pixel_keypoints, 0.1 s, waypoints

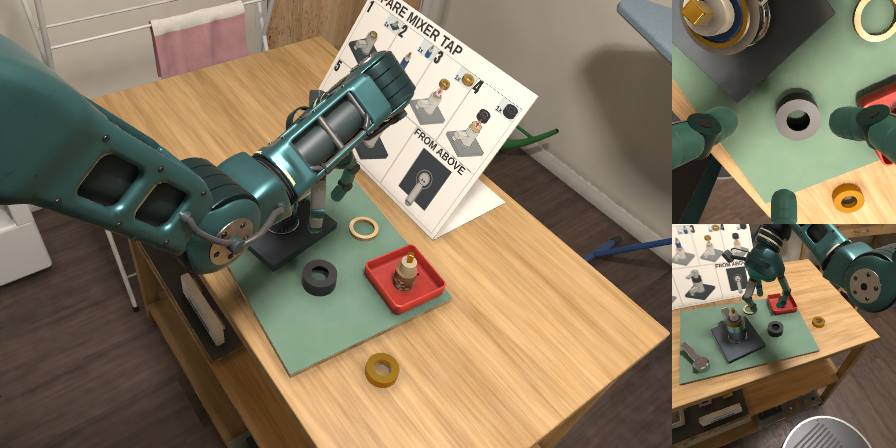R -33 -33 866, -9 67 74, 89 39 -24, 67, tips 0 -41 153, 35 20 153, -37 21 153. Base. Camera 778, 9 -67 -73

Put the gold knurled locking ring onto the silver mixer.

R510448478476515483529558475t500499500i501501500m499501500 B501500501
